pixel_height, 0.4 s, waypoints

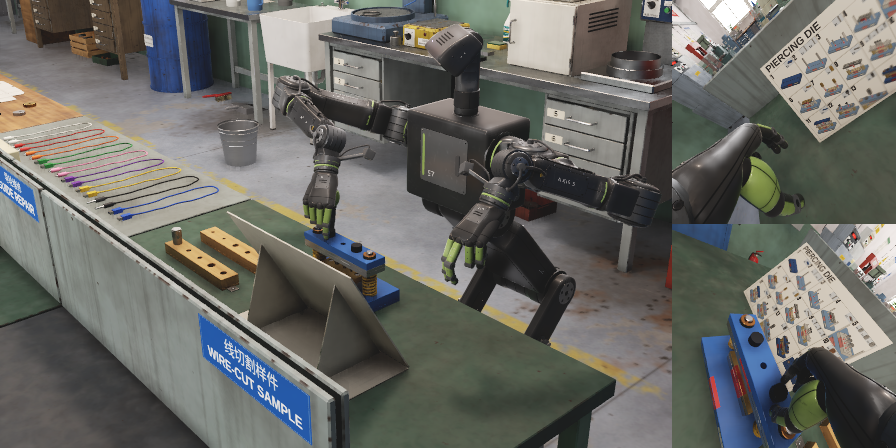R -39 793 1752, 1 100 2, -22 2 -97, 20, tips 15 22 125, 15 71 125, 6 43 73, -10 40 64, -22 40 57. L 238 730 1406, 0 100 0, 77 0 63, 68, tips 15 -5 124, 24 -88 126, 6 -89 125, -10 -40 66, -21 -39 59. Base. Camera 939, -1 41 91, 100 3 0

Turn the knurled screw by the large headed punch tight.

R328229148498428498499t500500500i500500500m500500501r500501502l500500502 L465269209500500500499t500501500i500499500m500500500r500500500l500500500 B500500500
